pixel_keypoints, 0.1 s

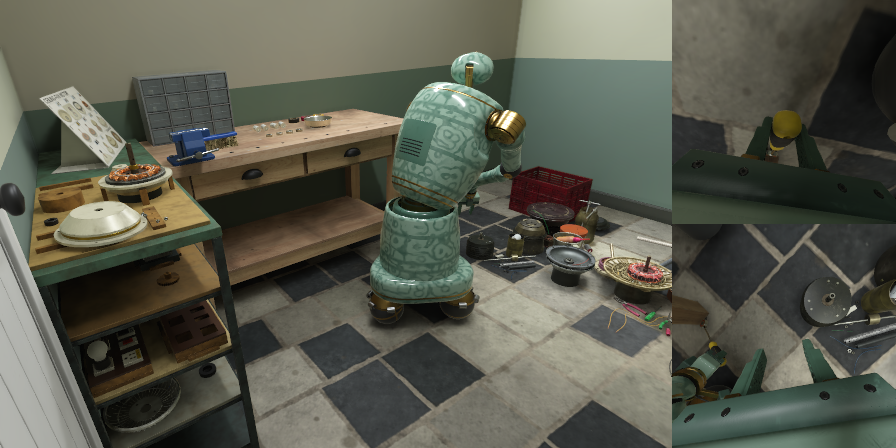R 705 -64 2255, 4 74 68, 100 -4 -1, 51. L 467 153 2334, -6 83 56, -83 26 -49, 32. Base. Camera 1237, -5 -91 -42

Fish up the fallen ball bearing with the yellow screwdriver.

R631456500 L585512501578539503583537500
